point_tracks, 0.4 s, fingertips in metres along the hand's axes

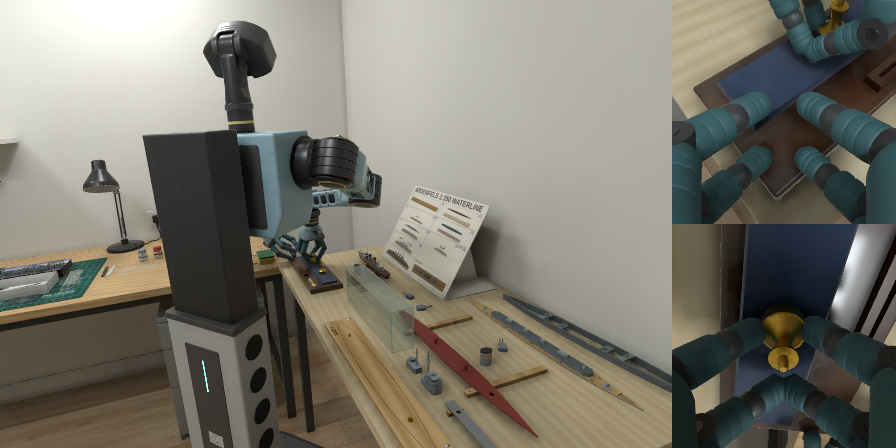R -90 125 1439, 0 93 36, -86 18 -47, 17, tips 18 -17 130, 19 16 131, -19 5 126, -19 -5 126. L -163 109 1497, 80 58 -14, -35 27 -90, 13, tips 19 15 131, 19 -15 131, -19 -15 131, -19 15 131. Base. Camera 537, -6 -96 -27
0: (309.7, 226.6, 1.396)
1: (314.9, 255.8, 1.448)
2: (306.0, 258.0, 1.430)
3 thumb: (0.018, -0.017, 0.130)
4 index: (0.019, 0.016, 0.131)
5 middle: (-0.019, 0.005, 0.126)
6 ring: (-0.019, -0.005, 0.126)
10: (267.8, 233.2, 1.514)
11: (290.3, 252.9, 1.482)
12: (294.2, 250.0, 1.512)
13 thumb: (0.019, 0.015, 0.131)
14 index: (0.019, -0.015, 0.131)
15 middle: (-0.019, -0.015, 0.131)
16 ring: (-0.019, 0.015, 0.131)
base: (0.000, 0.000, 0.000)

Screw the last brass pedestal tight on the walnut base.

0: (310.9, 226.7, 1.396)
1: (318.2, 257.2, 1.433)
2: (313.3, 256.3, 1.446)
3 thumb: (0.018, 0.012, 0.114)
4 index: (0.019, -0.026, 0.101)
5 middle: (-0.019, -0.023, 0.105)
6 ring: (-0.019, 0.023, 0.105)
10: (267.9, 234.1, 1.515)
11: (290.3, 253.9, 1.483)
12: (294.2, 251.0, 1.513)
13 thumb: (0.019, 0.015, 0.132)
15 middle: (-0.019, -0.016, 0.131)
16 ring: (-0.019, 0.013, 0.131)
